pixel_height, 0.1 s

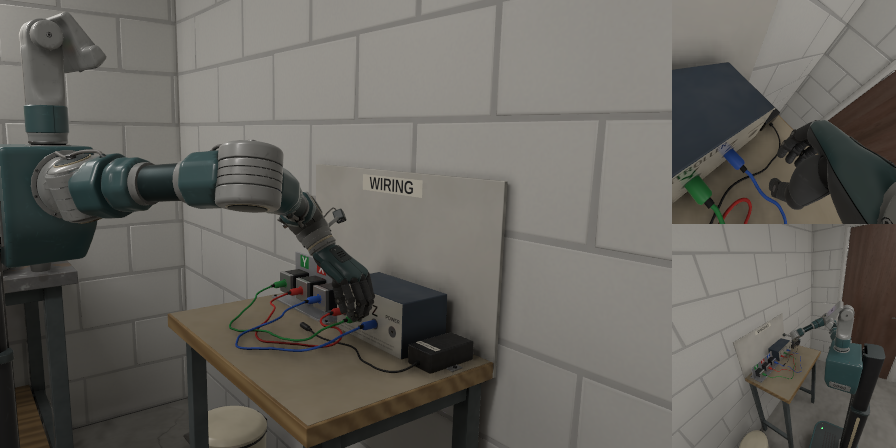R 38 354 1073, 7 99 9, 79 0 -61, 30, tips 15 25 124, 21 69 125, 4 69 125, -12 69 121, -27 71 109. Base. Camera 459, 0 16 99, 100 -1 0

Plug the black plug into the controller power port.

R355313102499472500499t500500500i500501500m500500500r500501500l500499500 B500500500
